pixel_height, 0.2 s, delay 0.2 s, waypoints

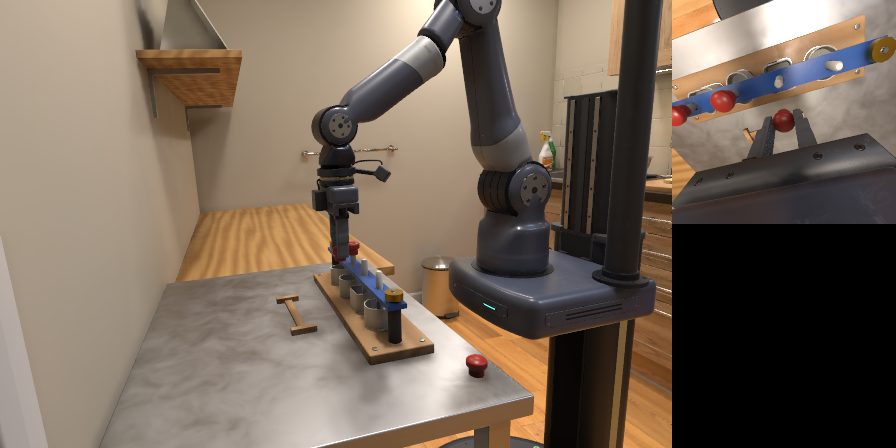R -4 201 747, -1 100 0, 26 0 -96, 29. Base. Camera 342, -1 20 98, 100 6 0

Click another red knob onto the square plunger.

R362238156500501499471 B500500500
